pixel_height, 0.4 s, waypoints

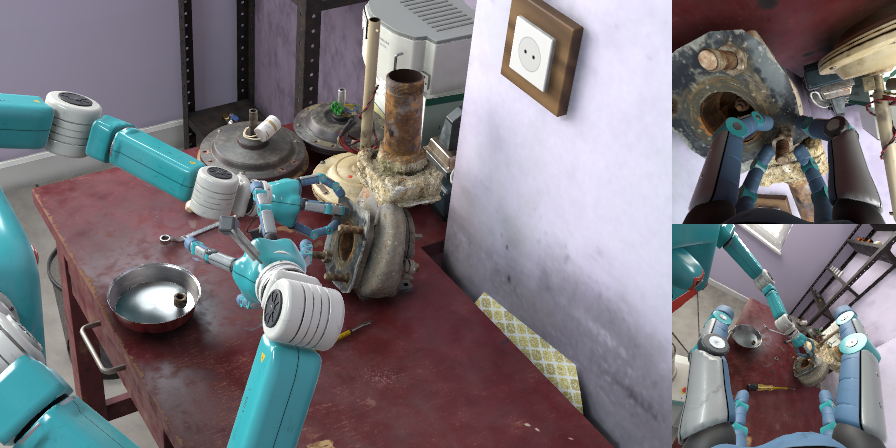R -65 850 1079, -32 29 90, 94 19 27, 126, tips 0 -73 123, 72 0 123, 0 72 123, -72 0 123. L 51 1107 1514, 92 29 26, -38 47 79, 36, tips 0 25 123, 25 0 123, 0 -24 123, -25 0 123. Camera 1227, 3 60 80, 100 -5 0

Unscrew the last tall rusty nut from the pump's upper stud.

R249245377 L334208120593530527501i500500500m500500500r500500500
